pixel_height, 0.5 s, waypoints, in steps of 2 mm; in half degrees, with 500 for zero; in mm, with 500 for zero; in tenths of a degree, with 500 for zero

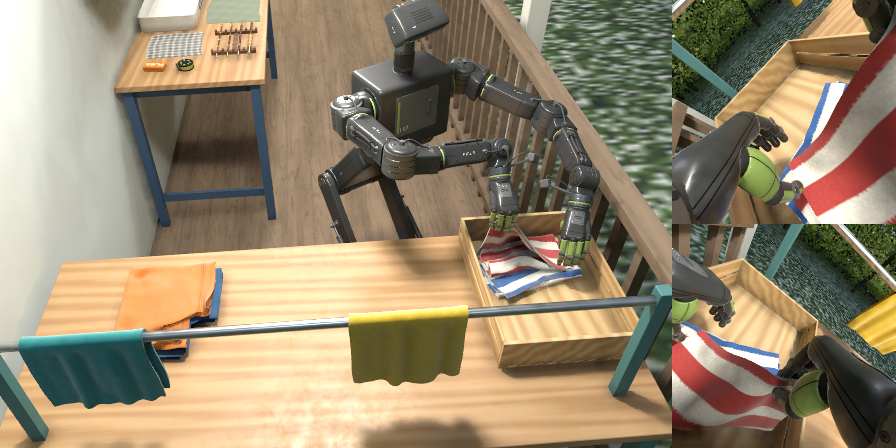R 450 1161 1283, 4 100 -8, 9 -8 -99, 0, tips 15 34 123, 21 47 125, 5 44 124, -12 46 121, -28 49 109. L 610 1230 1244, -6 99 -8, 27 10 96, 58, tips 15 -10 124, 21 -83 125, 4 -84 125, -12 -84 122, -28 -86 109. Base. Camera 2119, -2 66 75, 100 3 0

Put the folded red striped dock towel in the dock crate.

R506227479t504533483i497479489m501492495r500500500l500500500 L543260430512496511501t500501499i500500500r500500500l501500501 B500500500
